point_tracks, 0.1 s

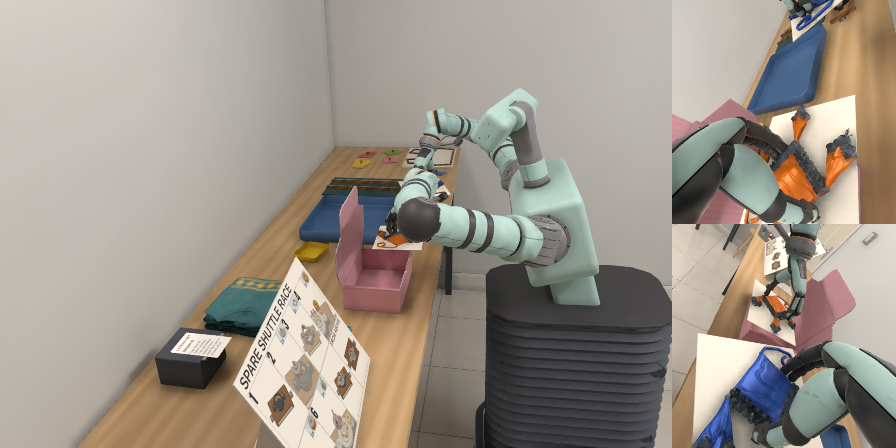R 270 -120 1783, 6 91 41, -67 34 -66, 60, tips 11 6 104, 18 78 105, 4 80 105. L 183 30 1600, 7 91 40, 54 30 -79, 59, tips 13 -4 104, 17 -76 105, 3 -76 105. Base. Camera 821, -6 -91 -40
0: (422.2, 146.8, 1.734)
1: (429.5, 180.5, 1.809)
2: (414.7, 188.1, 1.757)
3: (0.011, 0.006, 0.104)
4: (0.018, 0.078, 0.105)
5: (0.004, 0.080, 0.105)
10: (399.8, 193.6, 1.552)
11: (410.0, 238.6, 1.569)
12: (392.1, 229.5, 1.631)
13: (0.013, -0.004, 0.104)
14: (0.017, -0.076, 0.105)
15: (0.003, -0.076, 0.105)
base: (0.000, 0.000, 0.000)

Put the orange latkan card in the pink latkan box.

0: (422.2, 146.7, 1.735)
1: (428.2, 181.1, 1.805)
2: (416.1, 187.3, 1.762)
3: (0.013, 0.015, 0.104)
4: (0.017, 0.070, 0.106)
10: (399.9, 193.4, 1.553)
11: (408.4, 237.6, 1.575)
12: (393.7, 230.1, 1.626)
13: (0.013, -0.014, 0.104)
14: (0.018, -0.070, 0.105)
15: (0.004, -0.073, 0.105)
base: (0.000, 0.039, -0.012)
